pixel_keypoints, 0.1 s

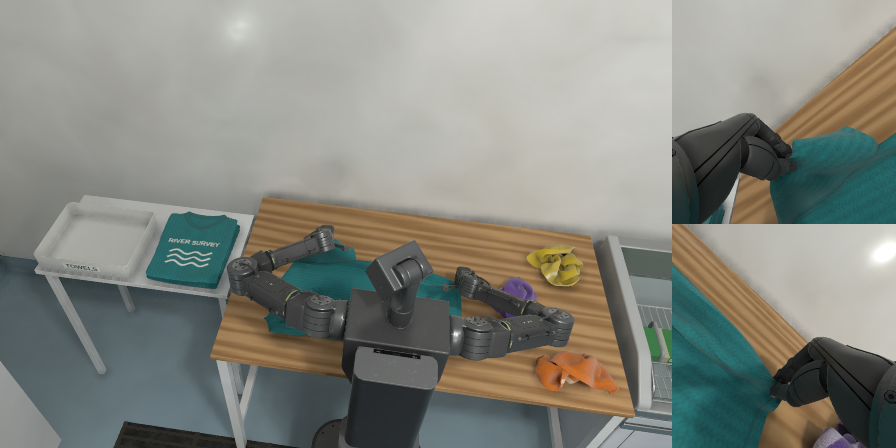R 445 214 2030, -1 51 86, 14 -85 51, 0, tips 14 31 105, 19 43 106, 7 43 107, -11 39 102, -23 40 92. L -26 67 2035, -1 52 86, -8 85 -52, 0, tips 13 -33 105, 19 -43 106, 5 -40 106, -11 -38 102, -24 -40 92. Base. Camera 1651, 3 -69 -72

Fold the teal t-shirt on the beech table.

R626568496620592497620584497t503533482i497481491m497489494r500500500l500500500 L491510486491538486491527489t504466481i496520490m499511494r500500500l500499500 B500500500
